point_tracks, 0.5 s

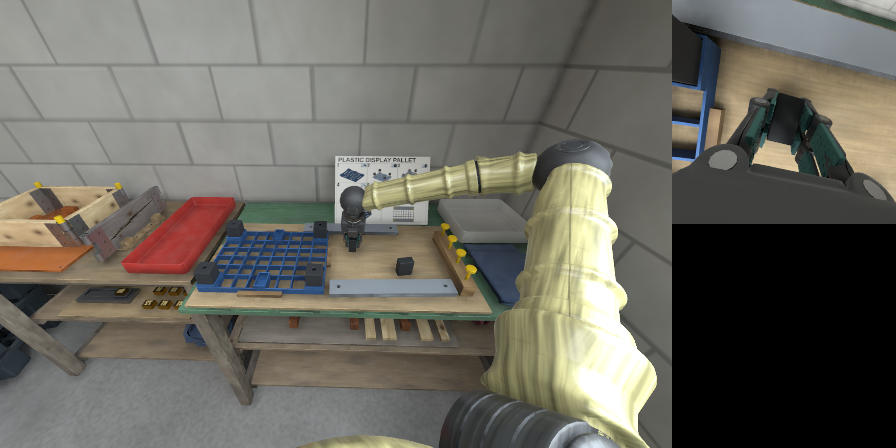R 65 60 921, 4 57 82, 99 6 -9, 27. Base. Head -31 35. Camera 628, 0 -82 -57
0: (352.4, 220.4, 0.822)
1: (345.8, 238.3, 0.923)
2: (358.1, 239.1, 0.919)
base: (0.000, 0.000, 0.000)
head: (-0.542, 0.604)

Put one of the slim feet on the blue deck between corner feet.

0: (346.4, 200.9, 0.783)
1: (341.1, 221.9, 0.882)
2: (351.7, 222.5, 0.879)
head: (-0.540, 0.605)
